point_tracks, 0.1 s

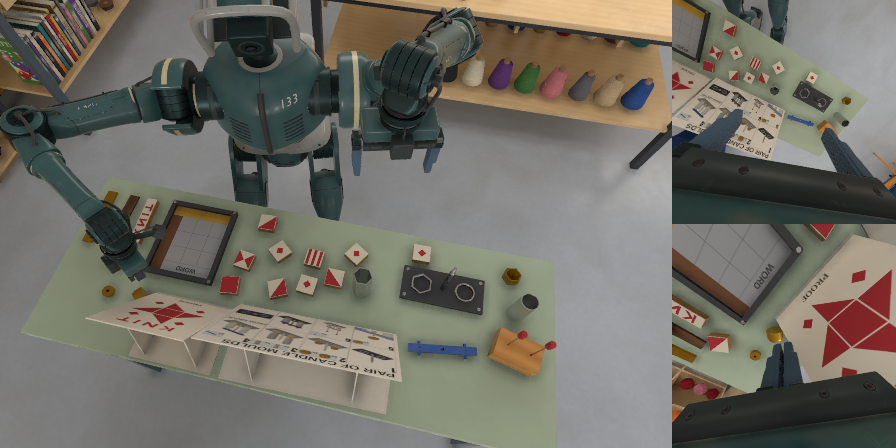R -473 120 1016, -9 55 83, 67 65 -36, 3. L 96 -99 725, 1 47 88, 100 -4 1, 110. Base. Camera 1890, -1 -47 -88
0: (121.0, 247.9, 0.917)
1: (135.3, 269.7, 1.020)
2: (140.1, 276.2, 1.012)
10: (400.0, 116.7, 0.619)
11: (429.2, 163.4, 0.726)
12: (353.4, 166.6, 0.724)
base: (0.000, 0.000, 0.000)

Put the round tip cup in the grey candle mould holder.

0: (121.0, 247.9, 0.917)
1: (135.6, 270.1, 1.020)
2: (139.8, 275.8, 1.013)
10: (400.0, 116.6, 0.619)
11: (429.1, 163.3, 0.726)
12: (353.3, 166.5, 0.724)
